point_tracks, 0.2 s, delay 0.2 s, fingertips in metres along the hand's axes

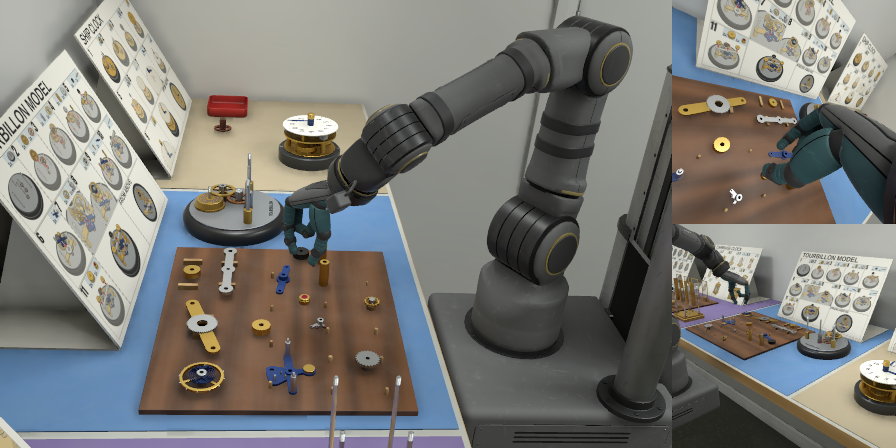R -42 36 994, -13 90 43, -74 -37 57, 12, tips 13 22 105, 13 57 105, 5 37 62. Base. Camera 1477, 6 -88 -47
0: (313.1, 164.8, 0.943)
1: (311.3, 255.8, 0.985)
2: (293.5, 246.0, 1.003)
3 thumb: (0.013, 0.022, 0.105)
4 index: (0.013, 0.057, 0.105)
5 middle: (0.005, 0.037, 0.062)
base: (0.000, 0.000, 0.000)

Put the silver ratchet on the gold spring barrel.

0: (377.2, 220.2, 0.881)
1: (369.7, 315.3, 0.921)
2: (353.3, 302.0, 0.944)
3 thumb: (0.013, 0.021, 0.105)
4 index: (0.013, 0.056, 0.105)
5 middle: (0.005, 0.037, 0.063)
